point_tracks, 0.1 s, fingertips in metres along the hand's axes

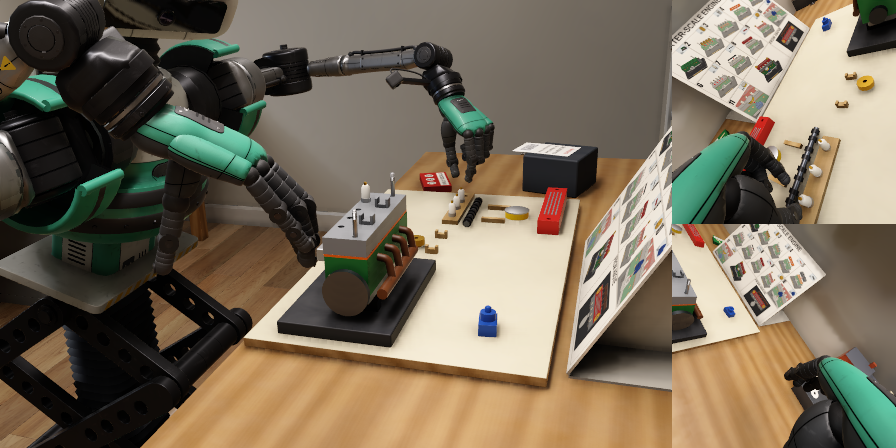R -87 24 627, 6 94 34, 99 -11 13, 96, tips 15 -12 123, 21 106 124, 4 106 125, -13 107 122, -28 104 102. L 229 -94 1348, 5 94 33, -50 -27 83, 11, tips 15 -28 125, 16 -66 126, 6 -43 74, -10 -40 66, -21 -39 60. Base. Camera 1256, -6 -94 -34
0: (216.1, 111.4, 0.587)
1: (163.0, 259.9, 0.620)
2: (300.7, 244.0, 0.635)
3 thumb: (0.015, -0.012, 0.123)
4 index: (0.021, 0.106, 0.124)
5 middle: (0.004, 0.106, 0.125)
6 ring: (-0.013, 0.107, 0.122)
7 little: (-0.028, 0.104, 0.102)
10: (461.4, 105.8, 1.308)
11: (455.6, 169.7, 1.361)
12: (466.6, 173.3, 1.335)
13 thumb: (0.015, -0.028, 0.125)
14 index: (0.016, -0.066, 0.126)
15 middle: (0.006, -0.043, 0.074)
16 ring: (-0.010, -0.040, 0.066)
17 little: (-0.021, -0.039, 0.060)
base: (0.000, 0.000, 0.000)

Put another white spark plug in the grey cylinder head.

0: (216.5, 111.5, 0.587)
1: (163.3, 260.0, 0.620)
2: (301.0, 244.2, 0.635)
10: (460.3, 110.9, 1.313)
11: (455.6, 174.7, 1.365)
12: (466.3, 178.1, 1.339)
14 index: (0.015, -0.065, 0.126)
17 little: (-0.021, -0.039, 0.059)
